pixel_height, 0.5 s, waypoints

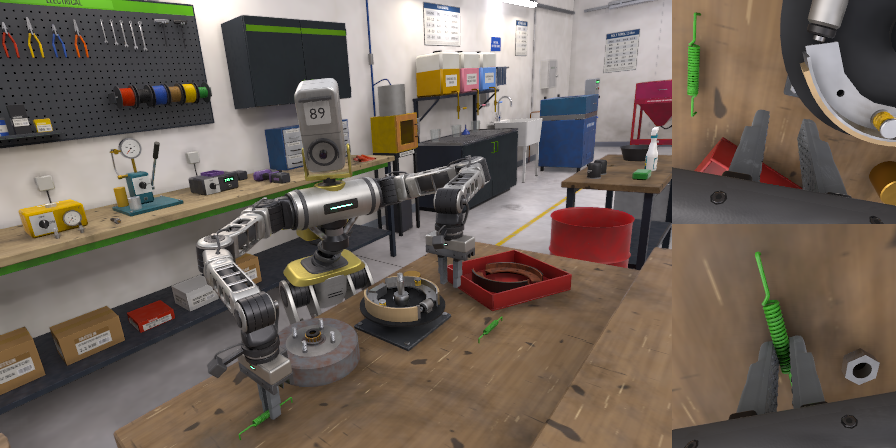R -180 549 647, -1 100 0, -70 0 71, 12. L 246 459 947, -1 100 0, -70 0 71, 26. Base. Camera 567, -3 28 96, 99 10 0

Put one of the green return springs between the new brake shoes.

R270404027499499500497 L486306052500499499500 B500500500
